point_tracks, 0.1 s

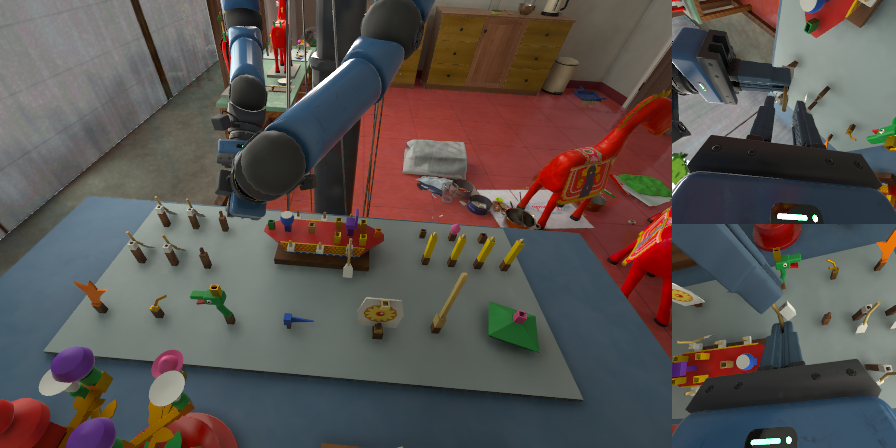R -191 -45 611, -4 100 -4, -100 -4 3, 4. L -184 -47 551, -49 11 86, -5 99 -16, 28. Base. Camera 560, 4 -72 -69
0: (244.5, 142.9, 0.617)
1: (247.2, 201.2, 0.611)
2: (235.4, 200.7, 0.612)
10: (251.3, 182.6, 0.448)
11: (233.4, 210.4, 0.547)
12: (236.0, 185.1, 0.555)
base: (0.000, 0.000, 0.000)

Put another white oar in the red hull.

0: (244.4, 143.0, 0.617)
1: (246.2, 201.3, 0.611)
2: (236.2, 200.9, 0.612)
10: (248.3, 185.0, 0.464)
11: (231.2, 211.8, 0.563)
12: (233.5, 187.2, 0.570)
